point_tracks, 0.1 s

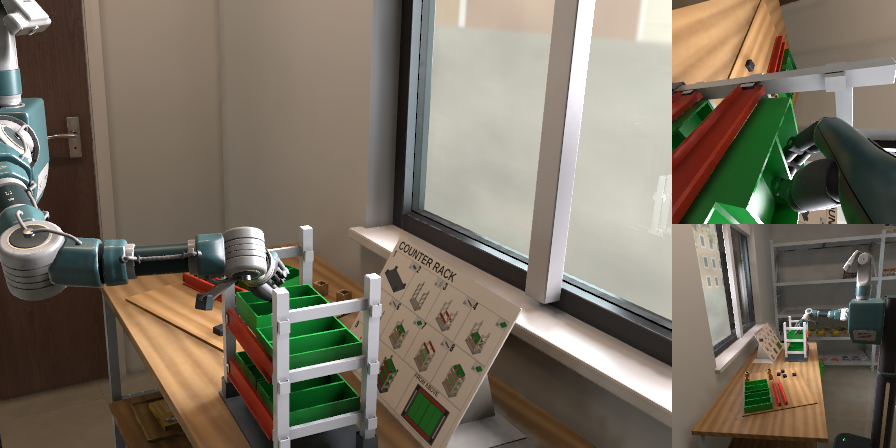R -100 150 1376, 54 65 54, -44 -33 84, 0, tips 15 40 124, 24 54 125, 6 55 125, -10 43 56, -22 42 51. Base. Camera 776, 2 -95 -30
0: (242.3, 263.8, 1.312)
1: (283.3, 306.3, 1.368)
2: (279.3, 301.8, 1.385)
3: (0.015, 0.040, 0.124)
4: (0.024, 0.054, 0.125)
5: (0.006, 0.055, 0.125)
6: (-0.010, 0.043, 0.056)
7: (-0.022, 0.042, 0.051)
base: (0.000, 0.000, 0.000)

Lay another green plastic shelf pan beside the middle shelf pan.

0: (239.9, 270.0, 1.316)
1: (281.9, 311.3, 1.372)
2: (277.9, 306.8, 1.389)
3: (0.015, 0.054, 0.119)
4: (0.022, 0.047, 0.123)
5: (0.006, 0.048, 0.121)
6: (-0.010, 0.043, 0.055)
7: (-0.021, 0.041, 0.051)
